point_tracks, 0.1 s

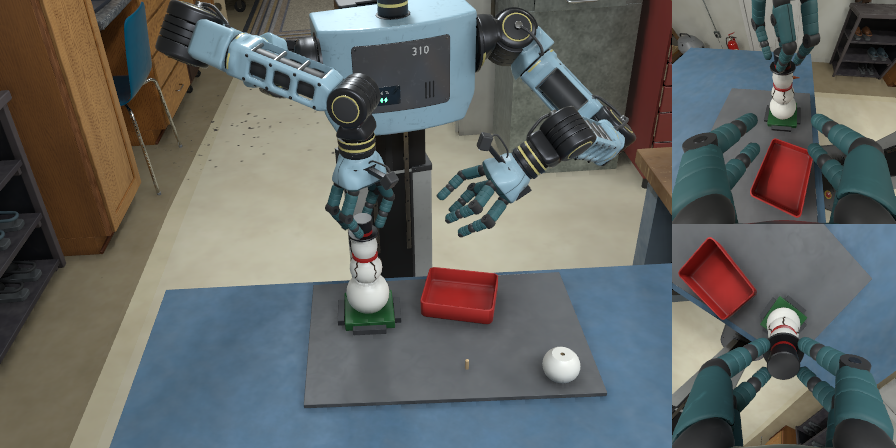R 45 -4 1177, 8 83 55, -79 39 -47, 28, tips 18 -22 131, 19 22 131, -19 22 131, -19 -22 131. L 202 -21 1182, -77 56 31, -6 -55 84, 55, tips 19 36 131, 19 -35 131, -19 -35 131, -19 35 131. Camera 863, -8 -83 -55
0: (356.8, 157.9, 1.112)
1: (372.2, 215.1, 1.189)
2: (350.2, 226.0, 1.166)
3: (0.018, -0.022, 0.131)
4: (0.019, 0.022, 0.131)
5: (-0.019, 0.022, 0.131)
6: (-0.019, -0.022, 0.131)
10: (513.5, 169.5, 1.144)
11: (449.5, 199.4, 1.213)
12: (458.3, 222.8, 1.150)
13: (0.019, 0.036, 0.131)
14: (0.019, -0.035, 0.131)
15: (-0.019, -0.035, 0.131)
16: (-0.019, 0.035, 0.131)

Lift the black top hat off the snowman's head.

0: (356.5, 158.1, 1.111)
1: (375.2, 219.0, 1.178)
2: (346.9, 221.9, 1.178)
4: (0.019, 0.023, 0.131)
5: (-0.019, 0.023, 0.131)
10: (513.4, 169.6, 1.144)
11: (449.4, 199.5, 1.213)
12: (458.2, 223.0, 1.150)
